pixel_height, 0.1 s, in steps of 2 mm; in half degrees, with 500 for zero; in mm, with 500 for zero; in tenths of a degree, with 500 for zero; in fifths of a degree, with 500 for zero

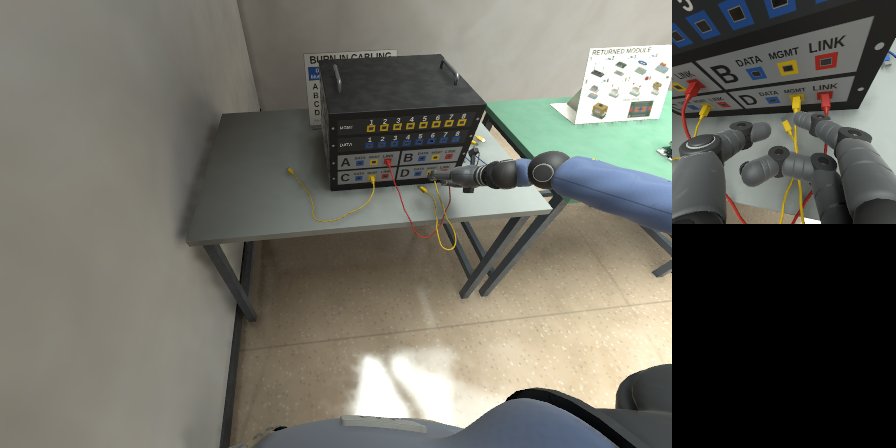R 360 663 771, -34 64 69, 93 32 16, 3, tips 0 -28 170, 15 21 178, -15 -25 119. Base. Head -7 49. Camera 1563, 0 76 65, 100 1 0

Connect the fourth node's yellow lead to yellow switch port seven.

R438182440499499500499t500500500i500500500m500500500
